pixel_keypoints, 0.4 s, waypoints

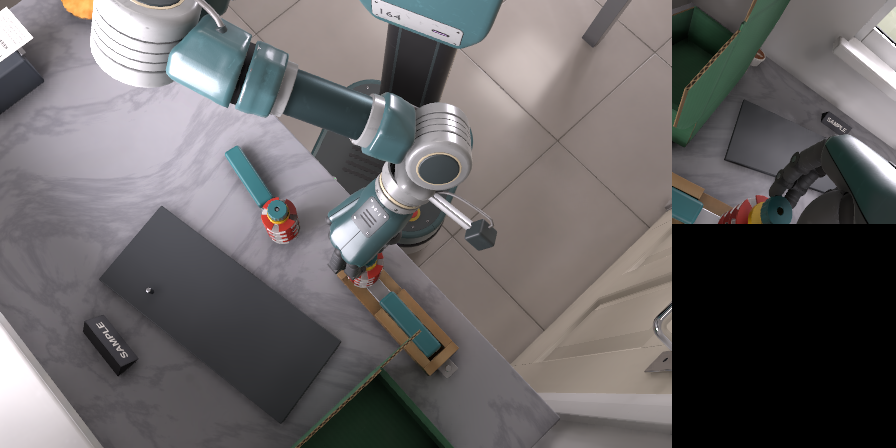R 42 41 847, 4 26 96, -80 59 -13, 20, tips 15 29 124, 24 64 126, 6 64 125, -10 43 56, -22 42 51. Camera 981, -1 -25 -97

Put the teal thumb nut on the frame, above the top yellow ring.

R531513507538538504523554507t501508498i499495499m500498499r500500500l500500500
